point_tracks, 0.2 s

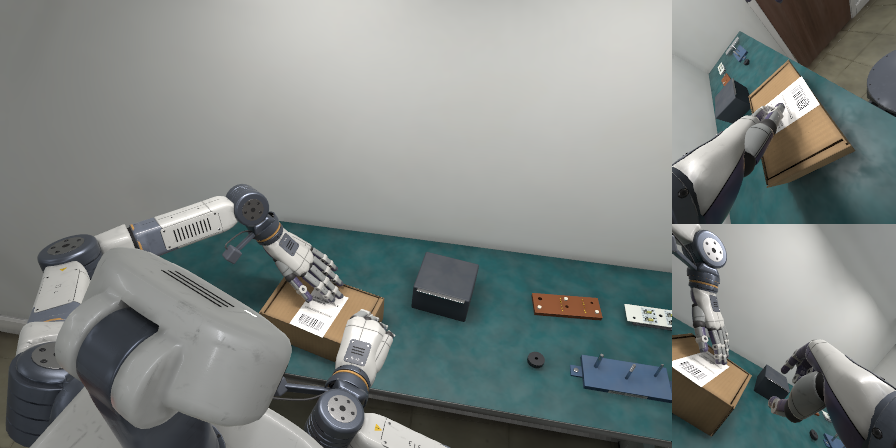R 51 196 1003, 22 12 97, 23 -97 6, 24, tips 15 19 125, 15 74 126, 6 43 74, -10 40 66, -21 39 60. L -97 130 1234, -9 63 78, -93 -33 16, 31, tips 55 -103 75, 27 -143 97, 10 -155 100, -18 -145 98, -40 -123 85. Camera 1028, -3 -71 -70
0: (350.5, 341.0, 0.887)
1: (361.1, 348.0, 1.002)
2: (367.0, 323.0, 1.005)
3: (0.015, 0.019, 0.125)
4: (0.015, 0.074, 0.126)
5: (0.006, 0.043, 0.074)
6: (-0.010, 0.040, 0.066)
7: (-0.021, 0.039, 0.060)
10: (291.4, 250.8, 1.141)
11: (279.0, 279.7, 1.238)
12: (300.8, 288.0, 1.230)
13: (0.055, -0.103, 0.075)
14: (0.027, -0.143, 0.097)
15: (0.010, -0.155, 0.100)
16: (-0.018, -0.145, 0.098)
17: (-0.040, -0.123, 0.085)

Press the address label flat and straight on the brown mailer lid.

0: (350.8, 340.5, 0.889)
1: (361.4, 347.7, 1.003)
2: (367.3, 322.6, 1.006)
4: (0.015, 0.073, 0.126)
5: (0.006, 0.043, 0.073)
10: (291.9, 249.4, 1.142)
11: (279.1, 278.3, 1.238)
12: (298.7, 285.9, 1.232)
14: (0.027, -0.143, 0.096)
15: (0.001, -0.146, 0.109)
16: (-0.018, -0.145, 0.097)
17: (-0.040, -0.122, 0.085)
